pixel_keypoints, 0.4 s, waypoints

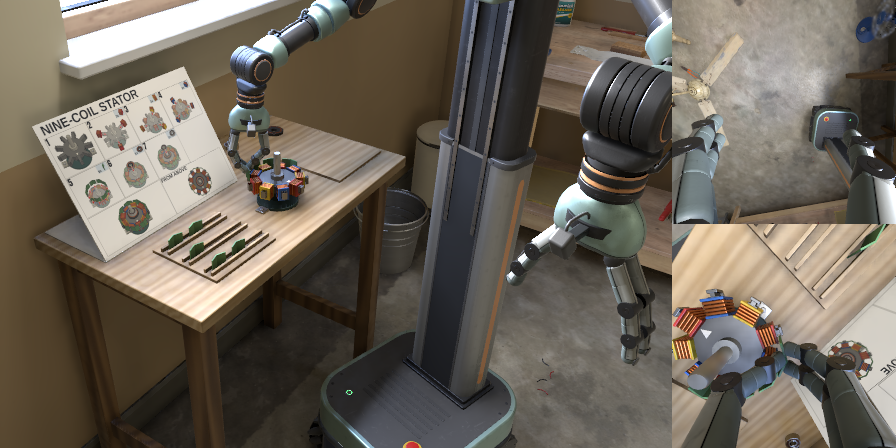R -204 -136 1546, -11 85 51, -97 2 -24, 0, tips 0 -6 144, 12 7 146, -12 5 146. L 255 90 722, -3 84 55, -65 -44 63, 126, tips 0 75 145, 12 -74 147, -12 -74 147. Base. Camera 835, 4 -84 -54

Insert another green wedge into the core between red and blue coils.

R414344504416415504408415503t500512493i500490496m500490495 L763483500680574500797679500 B500500500
